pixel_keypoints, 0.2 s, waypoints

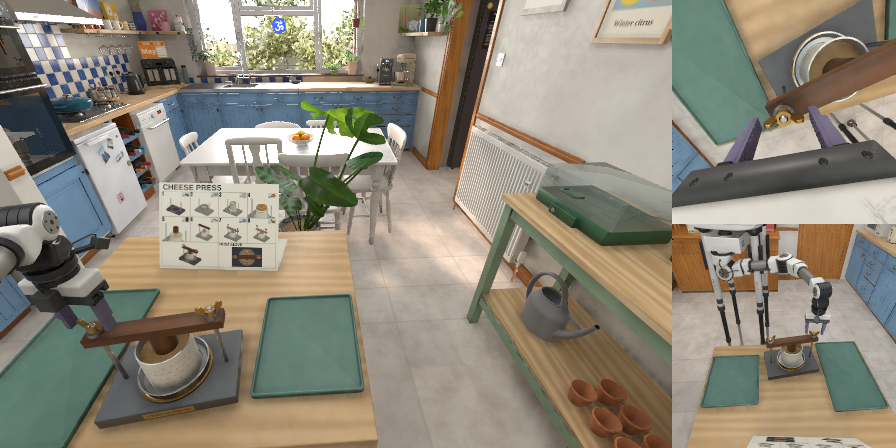R -480 191 575, 0 84 54, 100 3 -5, 66. Base. Camera 692, 0 -85 -53

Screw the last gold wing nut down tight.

R224576502245642503266646501 B500500500
